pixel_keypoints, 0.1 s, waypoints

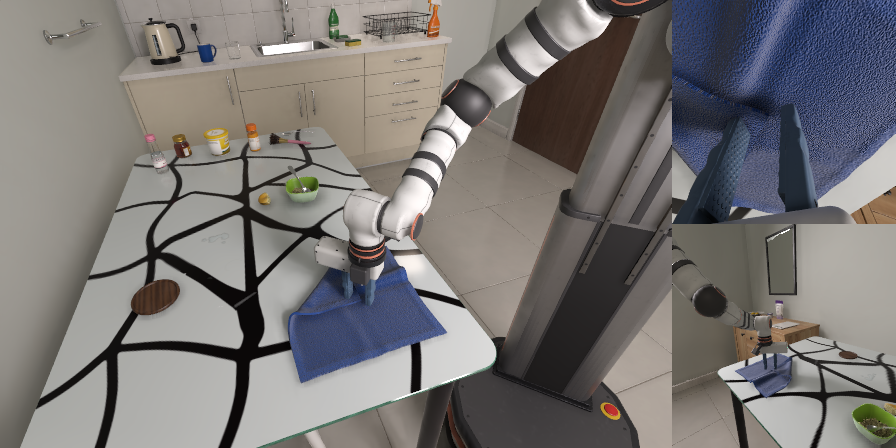R 62 147 686, 6 80 59, 90 22 -38, 35. Camera 553, -5 -81 -59

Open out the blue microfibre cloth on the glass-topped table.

R526544513517606507535615517
